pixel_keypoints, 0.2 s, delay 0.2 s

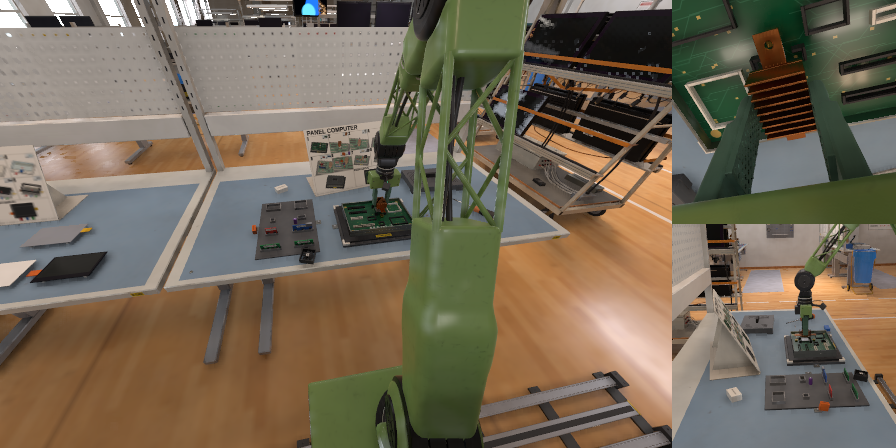R 178 -84 907, 1 75 66, -99 12 -12, 39. Base. Camera 618, 0 -75 -66

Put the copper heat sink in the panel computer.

R546430502545469499540469504 B500500500
